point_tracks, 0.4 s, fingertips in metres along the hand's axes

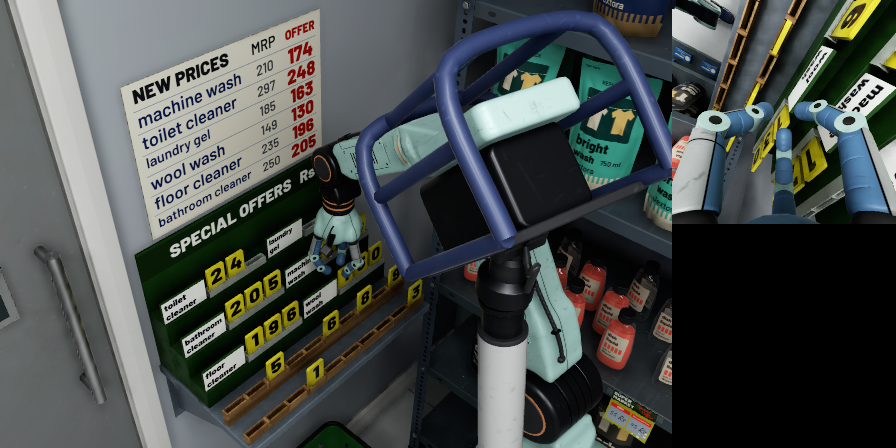R 4 84 1400, 0 78 63, -72 -44 54, 25, tips 0 -21 146, 18 10 147, -18 10 147. Base. Camera 1954, 0 -78 -63
0: (337.3, 218.1, 1.324)
1: (345.2, 270.5, 1.387)
2: (328.8, 259.8, 1.412)
3 thumb: (0.000, -0.021, 0.146)
4 index: (0.018, 0.010, 0.147)
5 middle: (-0.018, 0.010, 0.147)
base: (0.000, 0.000, 0.000)

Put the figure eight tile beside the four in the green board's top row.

0: (362.8, 232.2, 1.357)
1: (369.7, 282.7, 1.419)
2: (353.2, 272.1, 1.444)
